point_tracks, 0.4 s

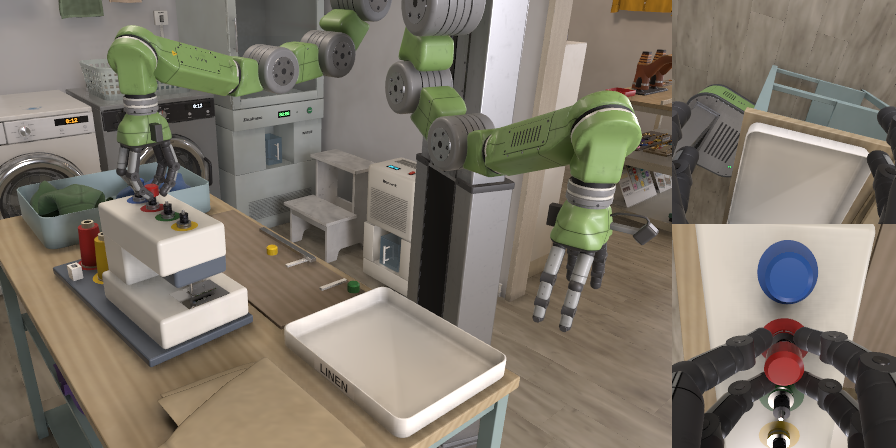R -357 -68 1109, -2 92 39, 68 -28 68, 14, tips 19 -15 147, 18 15 147, -18 15 147, -18 -15 147. L 343 106 846, -1 92 39, -61 30 -73, 126, tips 18 74 147, 18 -74 147, -18 -74 147, -18 74 147. Base. Camera 1422, 1 -92 -39
0: (142.7, 126.5, 1.062)
1: (141.8, 189.9, 1.098)
2: (157.7, 185.7, 1.121)
3: (0.019, -0.015, 0.147)
4: (0.018, 0.015, 0.147)
5: (-0.018, 0.015, 0.147)
6: (-0.018, -0.015, 0.147)
10: (583.2, 220.0, 0.799)
11: (551.6, 316.1, 0.793)
12: (582.9, 276.7, 0.900)
13: (0.018, 0.074, 0.147)
14: (0.018, -0.074, 0.147)
15: (-0.018, -0.074, 0.147)
16: (-0.018, 0.074, 0.147)
base: (0.000, 0.000, 0.000)

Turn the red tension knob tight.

0: (142.4, 126.5, 1.062)
1: (149.0, 190.7, 1.094)
2: (150.3, 184.8, 1.125)
10: (583.4, 220.1, 0.799)
11: (551.7, 316.2, 0.793)
12: (583.0, 276.8, 0.900)
